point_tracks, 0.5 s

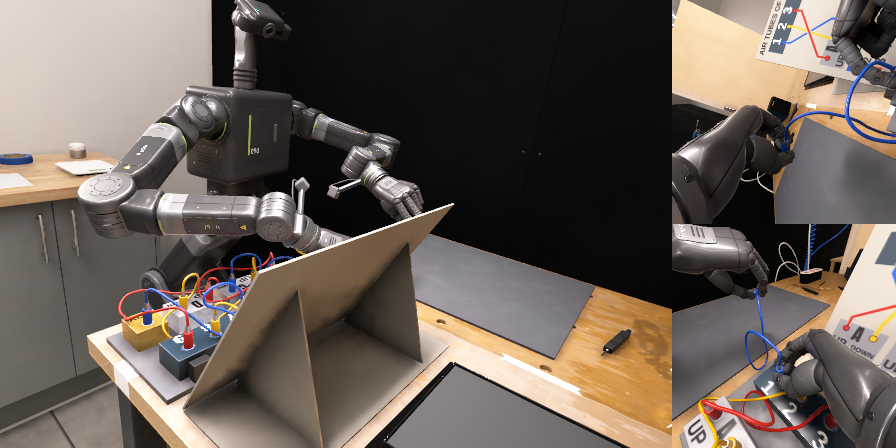R 25 94 883, 16 58 80, 97 6 -24, 6, tips 18 37 124, 25 58 125, 7 57 125, -10 43 56, -22 42 51. L 177 13 927, 53 84 8, -27 8 96, 7, tips 15 -35 124, 23 -58 125, 6 -58 125, -11 -43 56, -22 -42 51. Base. Camera 1292, 8 -95 -32
0: (338.3, 235.7, 0.787)
1: (340.9, 265.7, 0.886)
2: (352.4, 266.7, 0.879)
3: (0.018, 0.037, 0.124)
4: (0.025, 0.058, 0.125)
5: (0.007, 0.057, 0.125)
6: (-0.010, 0.043, 0.056)
7: (-0.022, 0.042, 0.051)
10: (384.7, 184.2, 0.917)
11: (409.5, 229.2, 0.940)
12: (415.0, 228.3, 0.914)
13: (0.015, -0.035, 0.124)
14: (0.023, -0.058, 0.125)
15: (0.006, -0.058, 0.125)
16: (-0.011, -0.043, 0.056)
17: (-0.022, -0.042, 0.051)
base: (0.000, 0.000, 0.000)

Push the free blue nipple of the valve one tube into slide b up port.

0: (338.4, 236.0, 0.788)
1: (335.3, 265.3, 0.890)
2: (356.8, 267.5, 0.879)
3: (0.014, 0.024, 0.124)
4: (0.024, 0.068, 0.125)
5: (0.007, 0.070, 0.125)
6: (-0.010, 0.040, 0.063)
7: (-0.021, 0.039, 0.058)
10: (385.2, 184.7, 0.917)
11: (410.7, 229.5, 0.936)
12: (414.7, 228.9, 0.916)
13: (0.012, -0.042, 0.122)
14: (0.023, -0.056, 0.124)
15: (0.005, -0.051, 0.122)
